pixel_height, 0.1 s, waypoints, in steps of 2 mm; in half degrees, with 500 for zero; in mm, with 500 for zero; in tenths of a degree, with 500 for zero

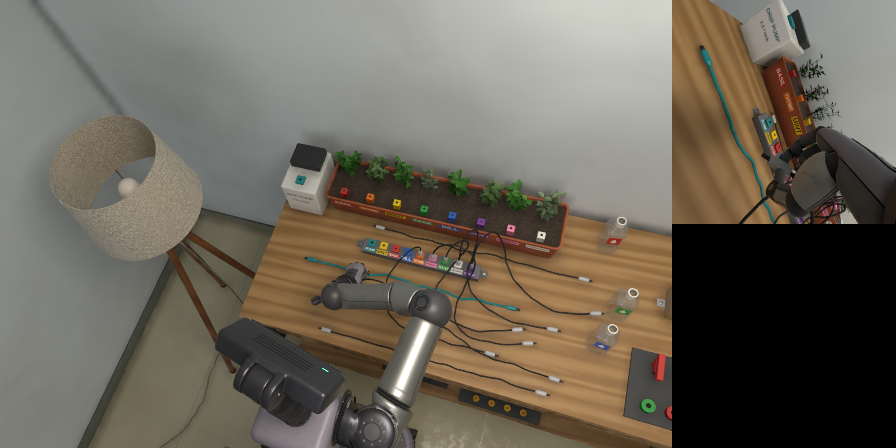R -149 1532 583, 31 95 2, 15 -7 99, 1, tips 14 29 90, 15 48 91, 6 38 53, -8 35 47. Base. Camera 2460, -13 89 45, 99 15 0

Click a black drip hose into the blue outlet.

R369266467496495468499t502514492i503487491m500500500r500500500 B500500500
